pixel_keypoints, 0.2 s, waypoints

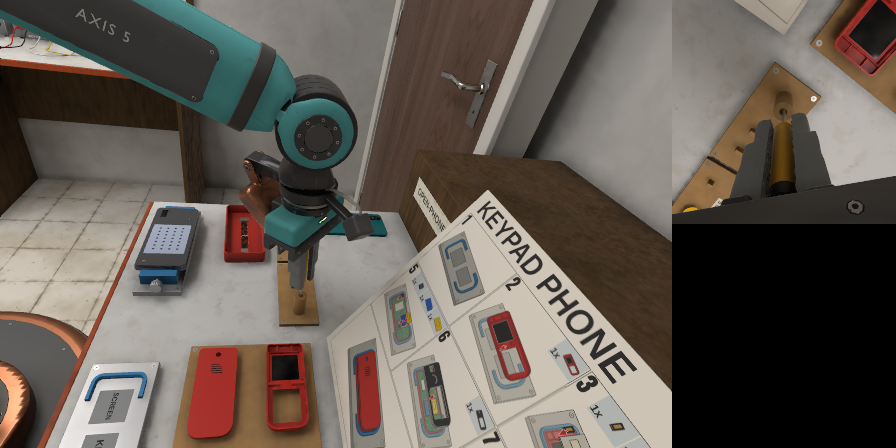R -48 73 529, -11 82 57, -52 44 -73, 14. Camera 450, 15 -81 -57

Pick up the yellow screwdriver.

R470426462468536458459548476
